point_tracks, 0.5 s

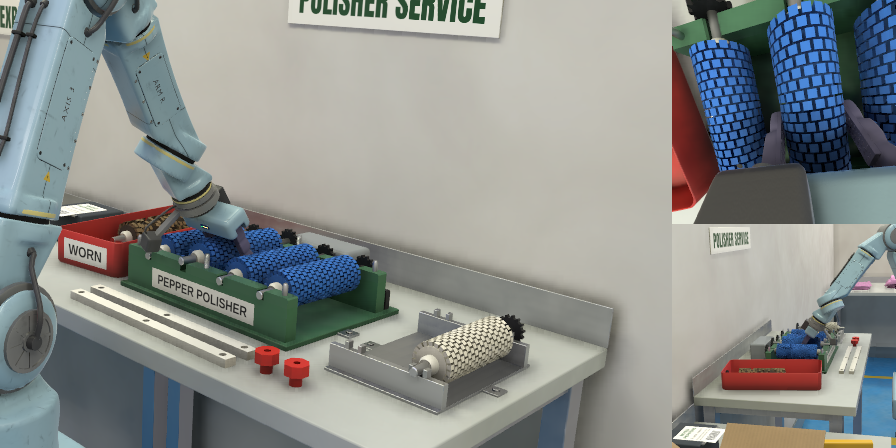R -180 37 1326, 29 75 60, 76 20 -62, 54. Camera 404, 7 -97 -22
0: (189.7, 187.4, 1.255)
1: (204.0, 241.6, 1.350)
2: (236.2, 252.1, 1.303)

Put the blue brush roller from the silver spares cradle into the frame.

0: (189.4, 194.5, 1.257)
1: (205.8, 248.8, 1.349)
2: (233.9, 258.1, 1.308)
